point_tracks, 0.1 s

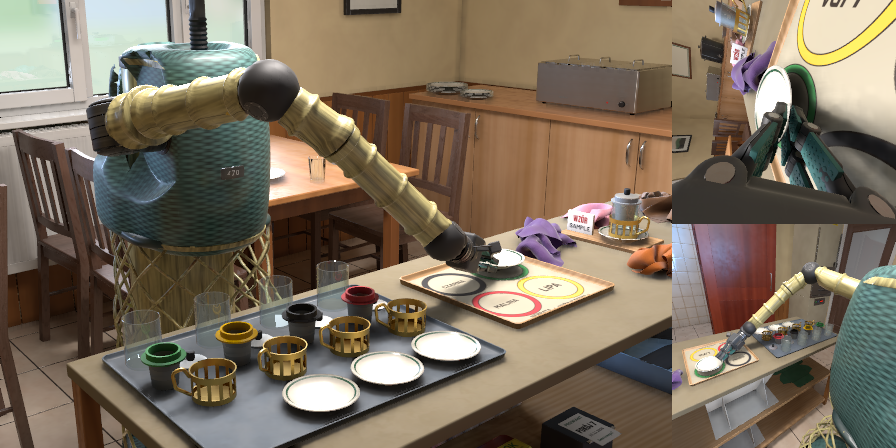R 345 90 1896, 52 24 82, -27 96 -11, 6. Base. Camera 669, -1 -96 -29
0: (463.8, 250.8, 1.797)
1: (485.6, 256.6, 1.897)
2: (482.8, 267.3, 1.894)
base: (0.000, 0.000, 0.000)

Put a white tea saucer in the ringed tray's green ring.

0: (463.7, 254.2, 1.799)
1: (485.3, 261.1, 1.898)
2: (483.1, 269.4, 1.896)
